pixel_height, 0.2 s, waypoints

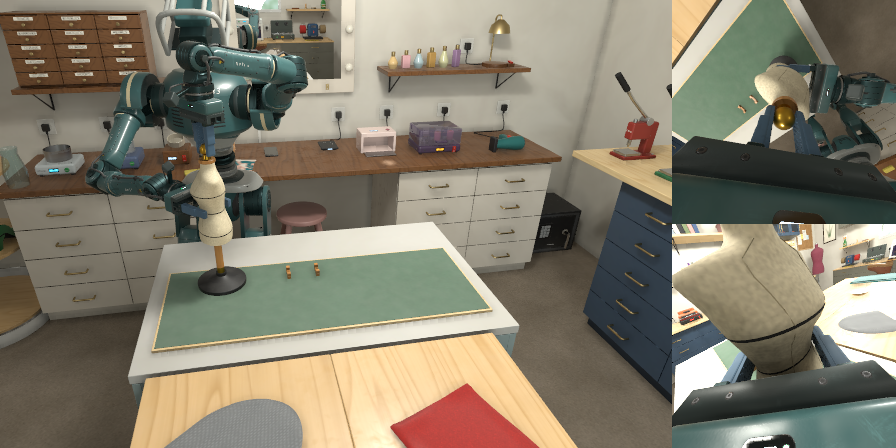R -302 495 1057, 85 5 -52, -52 0 -85, 72. L -307 345 1063, 0 100 0, -75 0 66, 27. Base. Camera 730, 0 45 89, 100 0 0

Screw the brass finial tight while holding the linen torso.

R214207235500500500495 L205149384500600500473 B500500500
